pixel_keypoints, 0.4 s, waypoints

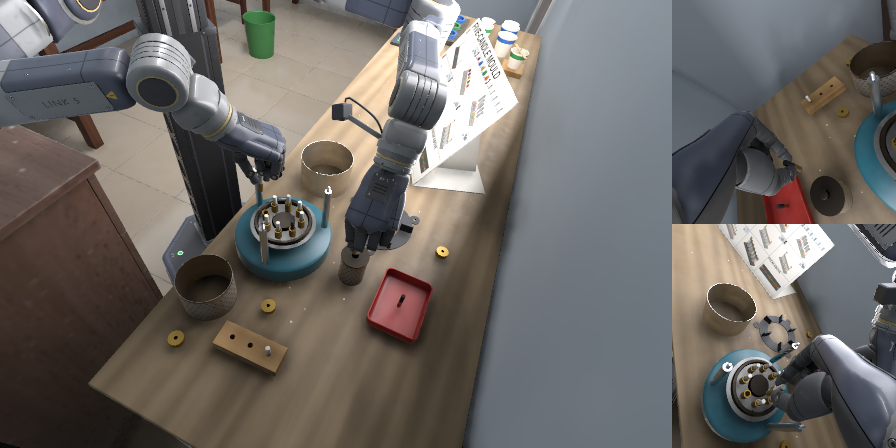R -130 -84 637, -10 63 77, 93 -21 29, 0, tips 15 35 124, 17 55 126, 6 44 69, -10 41 61, -21 40 56. L 35 28 609, -10 63 77, 41 -68 61, 0, tips 15 -36 125, 16 -56 126, 6 -44 70, -10 -41 62, -21 -40 56. Base. Camera 649, 10 -63 -77

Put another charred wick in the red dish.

R423370571421450561432446561t500504499i501496499m500500500r500500500l500500500 L563486490546548492545563491t501496499i501504498m500500501r500500500l500500500 B500500500
